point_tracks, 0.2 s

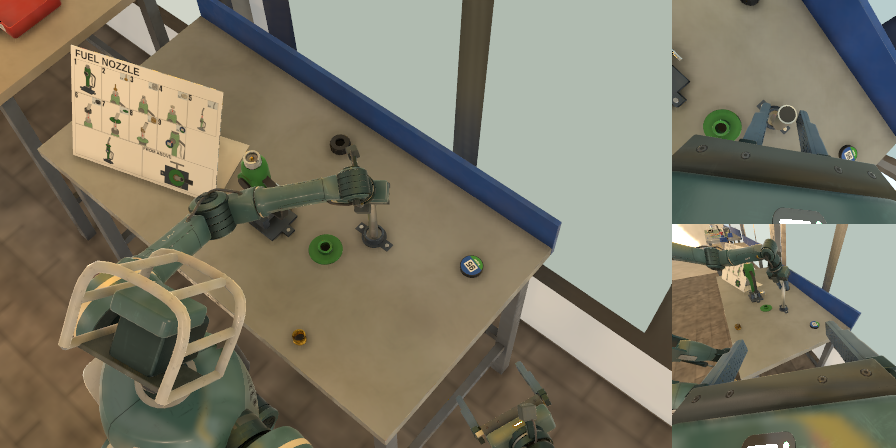R 274 286 1555, -33 -57 76, 87 -50 0, 110. L 78 -57 1998, 20 11 97, 98 1 -20, 38. Base. Camera 1826, -8 -51 -86
0: (524.3, 436.7, 1.464)
1: (458.9, 404.1, 1.555)
2: (523.0, 367.3, 1.555)
10: (360.2, 189.8, 1.881)
11: (382.0, 197.7, 1.992)
12: (356.7, 197.6, 2.004)
base: (0.000, 0.000, 0.000)

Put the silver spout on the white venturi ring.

10: (360.1, 189.8, 1.881)
11: (373.7, 197.7, 1.996)
12: (365.0, 197.6, 2.000)
